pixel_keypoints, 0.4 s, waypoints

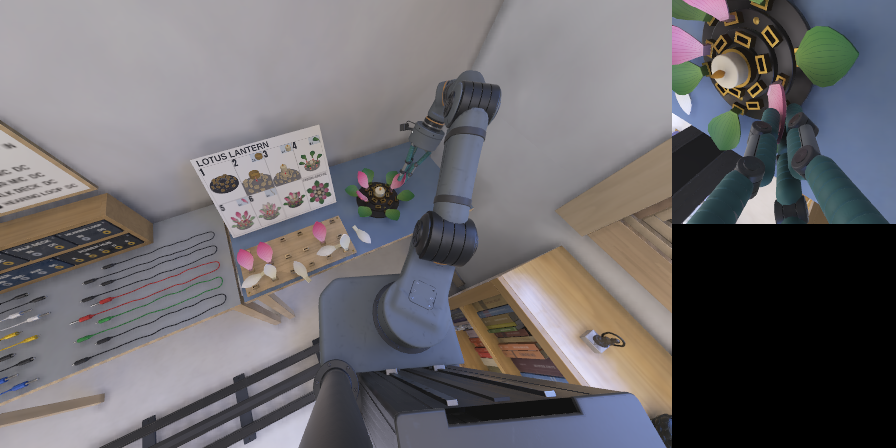R 256 -178 864, -28 70 65, 4 -67 74, 8. Base. Head -4 61. Camera 759, 0 -48 -88

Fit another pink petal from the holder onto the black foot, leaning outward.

R580389507565433512564430502 E499500
